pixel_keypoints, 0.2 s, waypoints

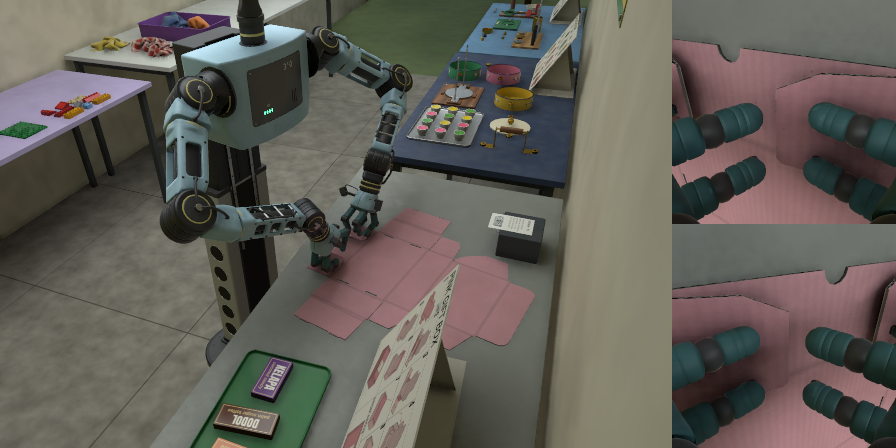R 0 85 1472, 31 47 82, 48 -83 29, 23, tips 19 -20 111, 19 19 109, -19 19 109, -19 -20 110. L 57 36 1542, -27 95 16, 51 0 86, 23, tips 19 20 110, 19 -19 109, -19 -19 109, -19 20 110. Base. Camera 919, -3 -82 -57

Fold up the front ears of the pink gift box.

R478499469485550462496530469t500498501i500501500m500501500r500499501 L535432492531489505522493502t500502501i500499500m500499500r500502501 B500500500
